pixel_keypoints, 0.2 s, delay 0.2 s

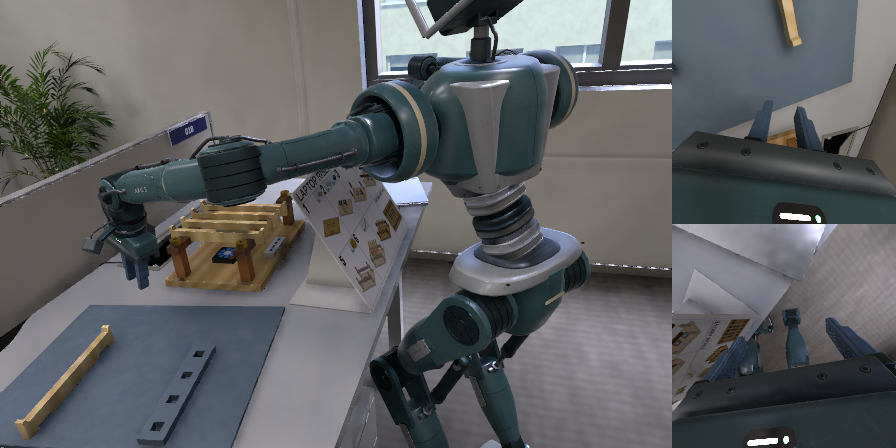R 241 -214 1323, 9 90 43, 82 -31 48, 110. L -407 111 981, -10 83 54, -78 -40 47, 31. Base. Camera 605, -9 -90 -43

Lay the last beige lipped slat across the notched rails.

R585318500 L252566412245636405267649420 B500500500
